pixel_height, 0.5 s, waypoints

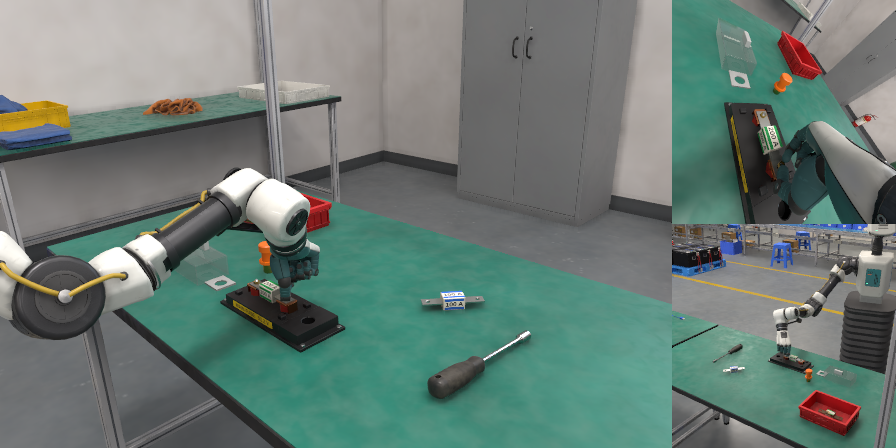R -101 467 893, 0 100 -1, 6 1 100, 0, tips 17 36 106, 19 56 108, 7 45 64, -10 42 58, -22 41 53. Base. Camera 513, -1 35 94, 100 4 0

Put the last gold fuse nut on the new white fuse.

R286297046500615499500t500504498i501497498r500500500l500500500 B500500500
